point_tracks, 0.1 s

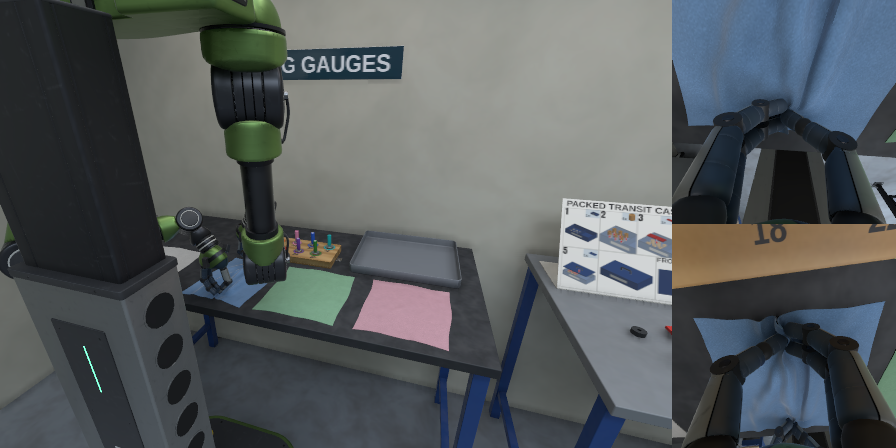R -313 141 1158, 2 93 37, 95 10 -29, 0, tips 0 -6 141, 12 9 145, -12 8 144. L -374 209 987, -3 92 38, 95 14 -27, 0, tips 0 5 141, 12 -5 144, -12 -5 144. Base. Camera 577, 1 -93 -38
0: (247.1, 231.4, 1.113)
1: (248.6, 260.6, 1.161)
2: (253.3, 261.3, 1.155)
3: (0.000, -0.006, 0.141)
4: (0.012, 0.009, 0.145)
5: (-0.012, 0.008, 0.144)
10: (212.4, 255.3, 0.941)
11: (219.7, 289.4, 0.985)
12: (214.3, 288.1, 0.990)
13: (0.000, 0.005, 0.141)
14: (0.012, -0.005, 0.144)
15: (-0.012, -0.005, 0.144)
base: (0.000, 0.000, 0.000)

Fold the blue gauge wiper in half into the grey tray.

0: (247.1, 231.5, 1.113)
1: (248.6, 260.7, 1.161)
2: (253.3, 261.4, 1.155)
3: (0.000, -0.007, 0.143)
4: (0.012, 0.007, 0.145)
5: (-0.012, 0.007, 0.145)
10: (211.9, 253.3, 0.939)
11: (219.3, 287.5, 0.982)
12: (213.9, 286.3, 0.987)
13: (0.000, 0.009, 0.144)
14: (0.012, -0.007, 0.145)
15: (-0.012, -0.007, 0.145)
